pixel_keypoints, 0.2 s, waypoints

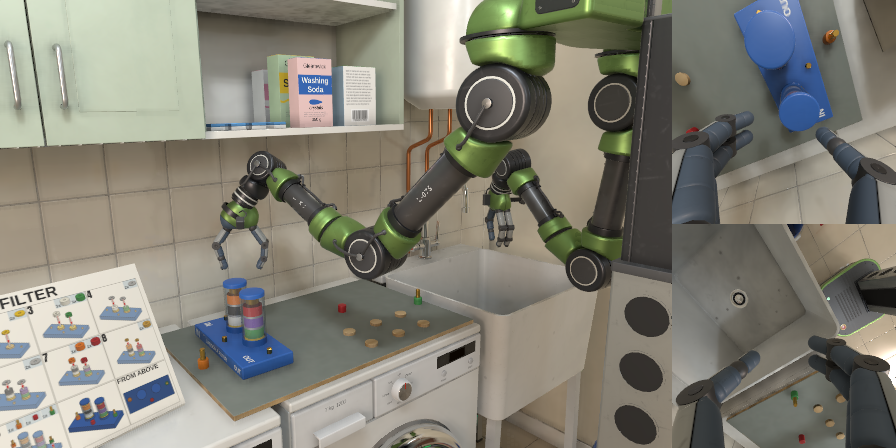R 472 42 1459, 3 98 21, 14 20 -97, 52, tips 0 -35 145, 12 34 147, -12 34 146. L -228 93 1213, 2 98 21, -99 4 -10, 68, tips 0 44 145, 12 -41 147, -12 -42 147. Base. Camera 546, -3 -98 -21

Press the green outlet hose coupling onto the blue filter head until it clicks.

R660460500654515503666524497t500500500i500501500m500500500 L432476523419547524451545521t500498500i500499500m500500500 B500500500
